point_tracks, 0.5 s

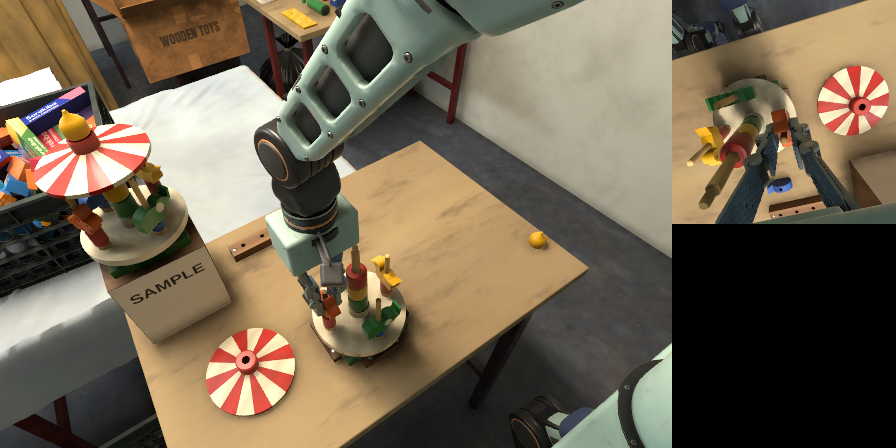R -16 109 615, 7 67 74, -85 44 -31, 17. Base. Camera 656, -7 -66 -75
0: (315.6, 245.6, 0.526)
1: (334.9, 290.3, 0.620)
2: (313.2, 302.7, 0.609)
base: (0.000, 0.000, 0.000)

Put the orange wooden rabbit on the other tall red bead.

0: (317.2, 253.0, 0.535)
1: (339.0, 293.1, 0.632)
2: (310.8, 309.5, 0.617)
